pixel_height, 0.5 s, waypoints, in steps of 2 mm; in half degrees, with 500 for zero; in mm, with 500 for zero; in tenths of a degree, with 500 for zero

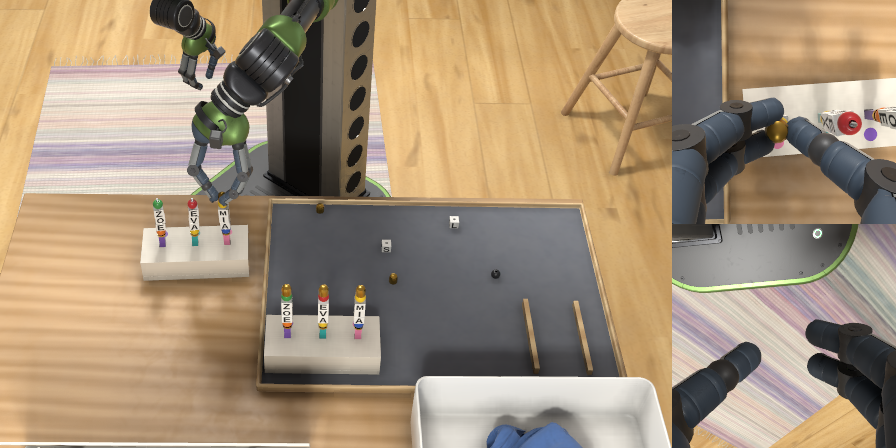R -288 1461 1844, -1 100 0, -62 0 -78, 27, tips 0 -23 145, 12 22 147, -12 22 147. L -164 1118 1113, -4 91 -42, -100 0 9, 3, tips 0 9 145, 12 -9 146, -12 -13 147. Base. Camera 2102, 2 73 68, 100 -2 0

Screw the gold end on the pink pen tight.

R201077320500500500499t500500500i500500500m500500500 L221192492500543501497t500482491i500514493m500518492 B500500500
